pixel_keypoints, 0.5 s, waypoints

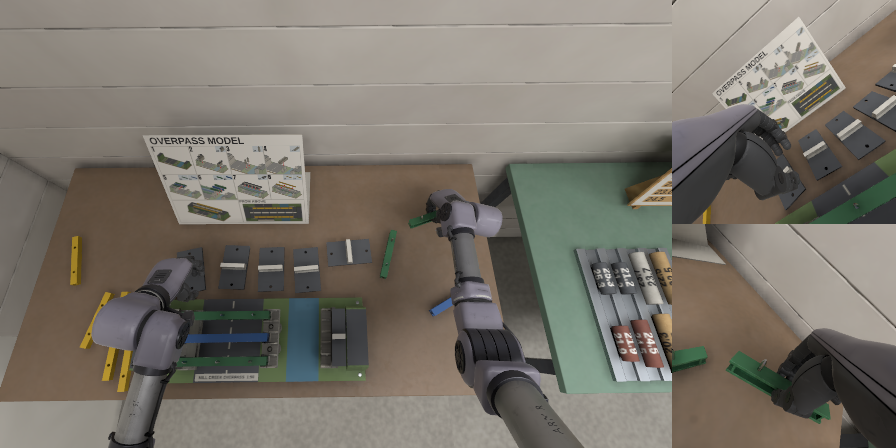R 294 -29 938, 0 36 93, -30 -89 34, 8, tips 15 32 124, 21 55 126, 5 54 125, -12 41 57, -27 39 53. L -331 139 726, 0 37 93, 0 93 -37, 32, tips 15 -23 124, 23 -70 125, 5 -70 125, -11 -40 66, -27 -37 59. Base. Head 0 69. Camera 935, 0 -36 -93

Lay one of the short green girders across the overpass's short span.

R608459500596488502594480498t502520493i499487495m500490495r500500500l500501498 L335569500358604498362568502t500501500i500500500r500500500l500499500 B493538500 E499500
